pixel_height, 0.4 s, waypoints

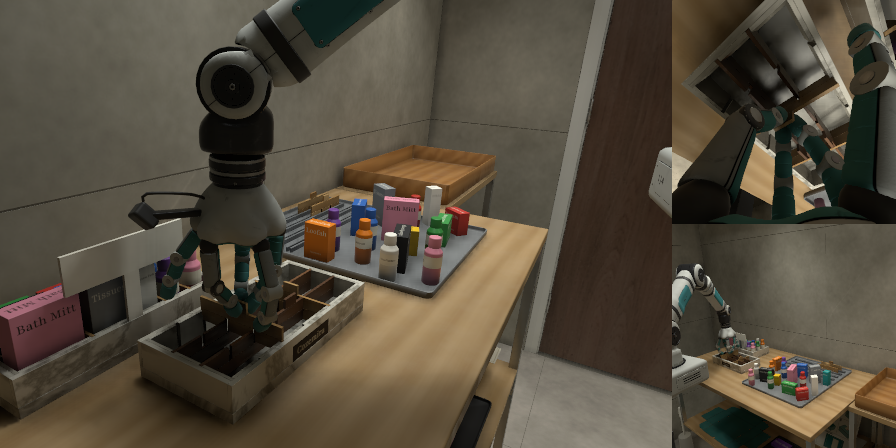R -103 275 500, -1 100 2, 51 -1 86, 2, tips 0 -8 146, 89 -29 145, 6 7 148, -6 7 148, -43 -14 147. Base. Camera 354, 1 32 95, 100 -5 0

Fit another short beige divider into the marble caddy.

R238301078497500502498t500509495i500500500m492491494r506494495l500500500 B500500500
